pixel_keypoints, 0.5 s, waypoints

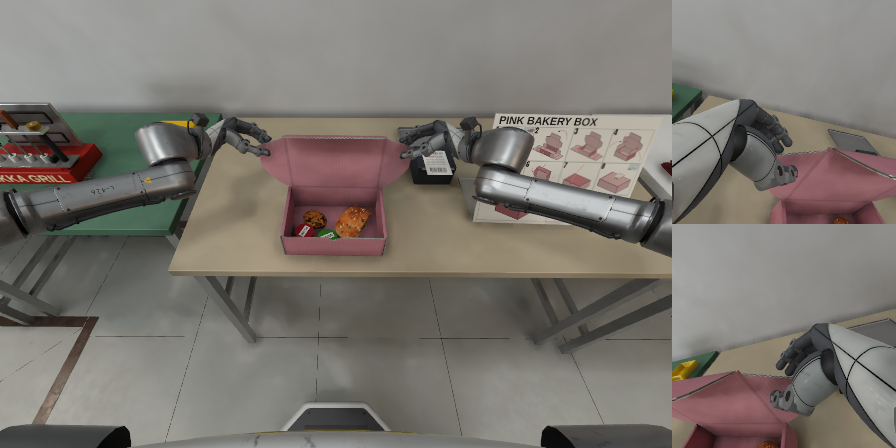R 175 -190 724, -80 22 56, 20 -78 60, 31, tips 15 28 134, 25 75 135, 7 75 135, -11 43 71. L -180 -196 726, 81 24 54, 17 78 -60, 27, tips 15 -29 134, 25 -73 135, 7 -72 136, -11 -43 71. Base. Head 0 52. Camera 679, 0 -61 -79

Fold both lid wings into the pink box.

R610366497560396512562382498t501506500i500490500m500490500r500500501 L387360501436392514435380501t502493500i500508500m500509500r500500499 B500500500
